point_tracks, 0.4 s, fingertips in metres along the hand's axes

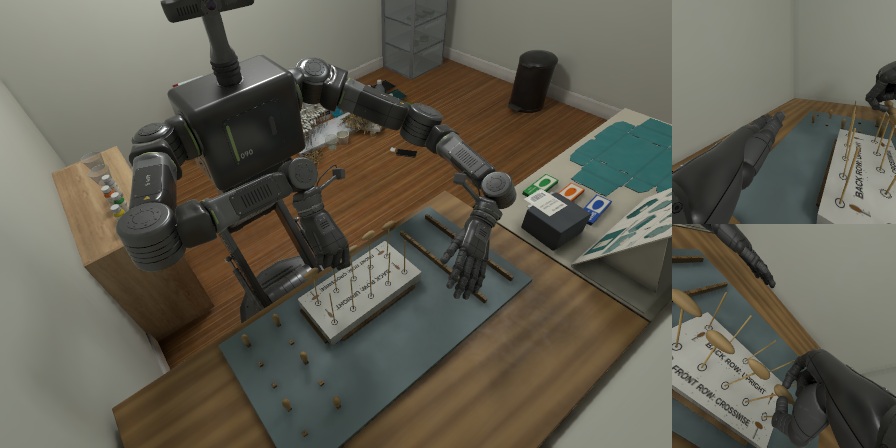R -9 92 902, -3 75 66, 63 52 -57, 5, tips 18 32 107, 18 59 108, 6 45 63, -10 42 56, -22 42 51. L 248 100 921, -56 67 50, 11 -53 84, 30, tips 56 -104 74, 27 -144 96, 4 -154 102, -18 -145 97, -40 -122 86. Base. Camera 878, -10 -68 -72
0: (332.1, 224.0, 0.824)
1: (327.6, 260.1, 0.909)
2: (334.3, 266.3, 0.895)
3 thumb: (0.018, 0.032, 0.107)
4 index: (0.018, 0.059, 0.108)
5 middle: (0.006, 0.045, 0.063)
6 ring: (-0.010, 0.042, 0.056)
7 little: (-0.022, 0.042, 0.051)
10: (478.2, 231.9, 0.861)
11: (439.4, 259.0, 0.942)
12: (441.8, 272.1, 0.900)
13 thumb: (0.056, -0.104, 0.074)
14 index: (0.027, -0.144, 0.096)
15 middle: (0.004, -0.154, 0.102)
16 ring: (-0.018, -0.145, 0.097)
17 little: (-0.040, -0.122, 0.086)
base: (0.000, 0.000, 0.000)

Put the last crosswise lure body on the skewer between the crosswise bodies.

0: (332.2, 223.2, 0.823)
1: (326.2, 258.1, 0.912)
2: (335.9, 267.0, 0.892)
3 thumb: (0.017, 0.024, 0.107)
4 index: (0.017, 0.069, 0.108)
5 middle: (0.006, 0.044, 0.067)
6 ring: (-0.010, 0.041, 0.058)
7 little: (-0.022, 0.041, 0.052)
10: (461.7, 232.6, 0.854)
11: (427.8, 264.2, 0.931)
12: (431.6, 277.5, 0.889)
13 thumb: (0.056, -0.104, 0.075)
14 index: (0.027, -0.143, 0.097)
15 middle: (0.004, -0.153, 0.102)
16 ring: (-0.018, -0.145, 0.098)
17 little: (-0.040, -0.123, 0.086)
